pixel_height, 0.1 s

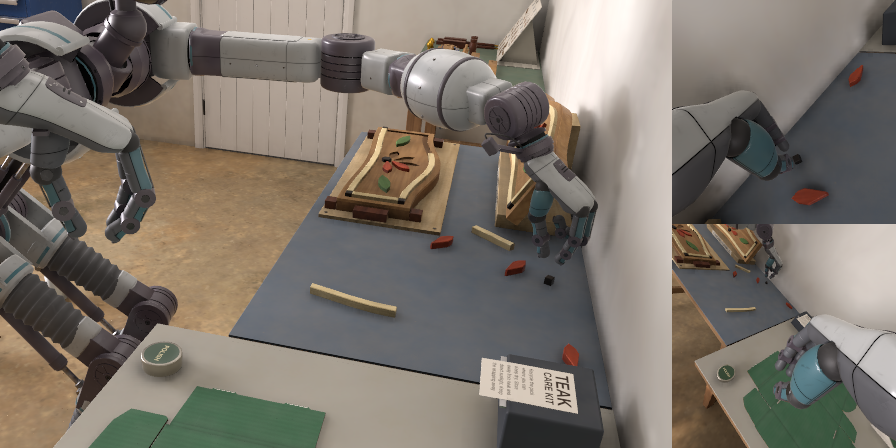R -239 336 667, -1 100 0, 97 0 23, 19, tips 21 39 153, 33 78 155, 9 78 155. L 411 545 1057, 1 100 0, -82 0 58, 0, tips 21 -43 154, 24 -73 155, 9 -54 93. Camera 609, 3 44 90, 100 -6 0

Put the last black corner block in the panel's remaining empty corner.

R095219273500500500501t500500500i500500499m500500500 L550242071500498500511t500508500i499493500m500500500
